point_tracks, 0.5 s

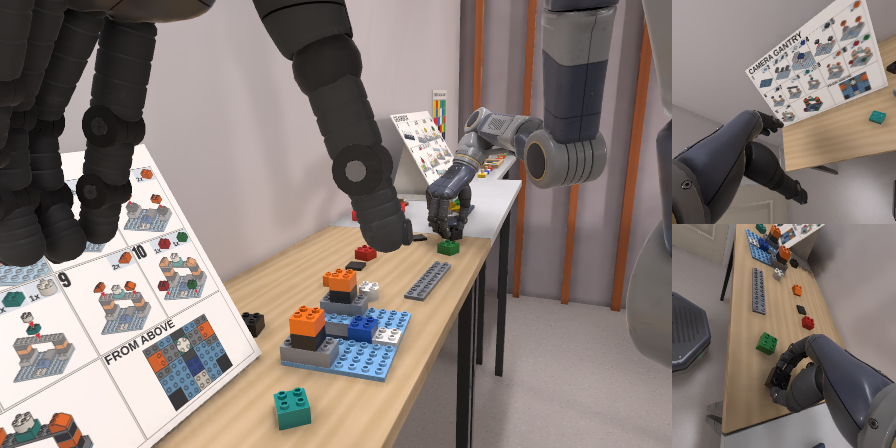R 248 11 940, 6 97 26, -86 18 -48, 27, tips 15 23 124, 23 66 125, 6 65 125, -10 40 65, -21 40 59. L -41 -2 159, 6 96 26, 98 0 -21, 96, tips 15 12 123, 21 -106 124, 4 -106 125, -13 -107 122, -28 -104 102. Base. Camera 296, -5 -96 -26
0: (450.9, 172.8, 0.909)
1: (458.0, 226.2, 0.951)
2: (442.0, 230.2, 0.928)
3: (0.015, 0.023, 0.124)
4: (0.023, 0.066, 0.125)
5: (0.006, 0.065, 0.125)
6: (-0.010, 0.040, 0.065)
7: (-0.021, 0.040, 0.059)
10: (171.2, -178.5, 0.128)
11: (380.2, 216.0, 0.147)
12: (84.8, 217.3, 0.171)
13: (0.015, 0.012, 0.123)
14: (0.021, -0.106, 0.124)
15: (0.004, -0.106, 0.125)
16: (-0.013, -0.107, 0.122)
17: (-0.028, -0.104, 0.102)
base: (0.000, 0.000, 0.000)

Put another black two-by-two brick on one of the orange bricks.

0: (435.5, 152.9, 0.838)
1: (440.1, 212.0, 0.878)
2: (430.1, 214.9, 0.860)
3: (0.019, 0.059, 0.111)
4: (0.021, 0.050, 0.119)
5: (0.005, 0.047, 0.117)
6: (-0.010, 0.040, 0.059)
7: (-0.021, 0.040, 0.054)
10: (170.1, -178.7, 0.128)
11: (379.4, 216.9, 0.147)
12: (83.5, 217.7, 0.171)
